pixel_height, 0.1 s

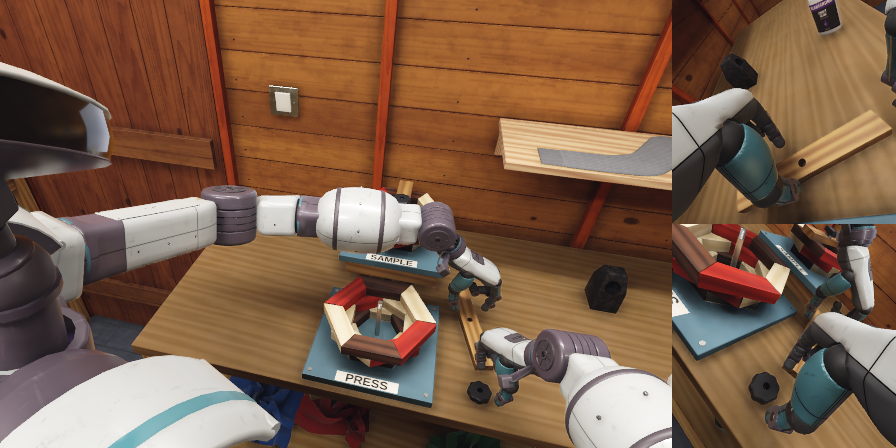R 328 784 529, 0 100 0, -19 0 98, 39, tips 22 17 153, 21 99 154, 8 54 93. L 340 785 736, 0 100 0, -100 0 -1, 33, tips 22 -21 153, 22 -94 155, 9 -55 93. Base. Camera 839, 1 60 80, 100 -1 0

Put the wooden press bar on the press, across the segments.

R490379054500500500499t500500500i501501500m501500500 L470305050500500500499t500499500i501500500m500500500 B500500500
